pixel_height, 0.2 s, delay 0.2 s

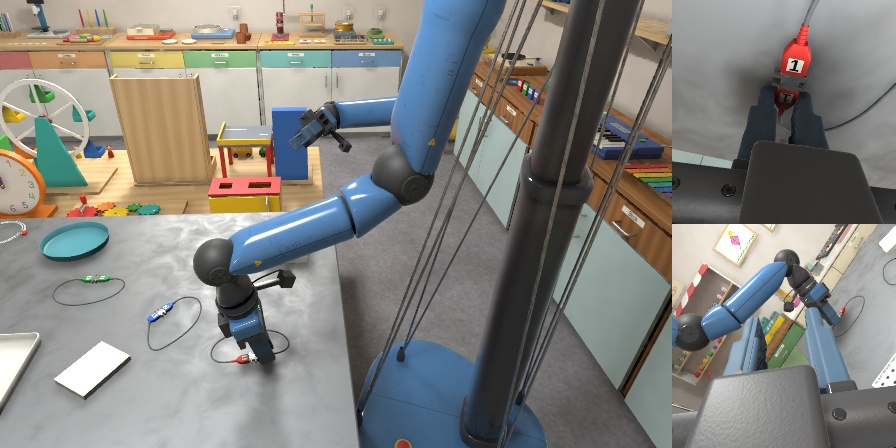R -78 427 1039, -33 -8 -94, -69 70 18, 34. L -122 659 593, 25 97 7, -26 0 97, 16. Base. Camera 681, 1 54 84, 100 -1 0

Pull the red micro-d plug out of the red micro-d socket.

R299144242 L262311050527460496484 B500500500
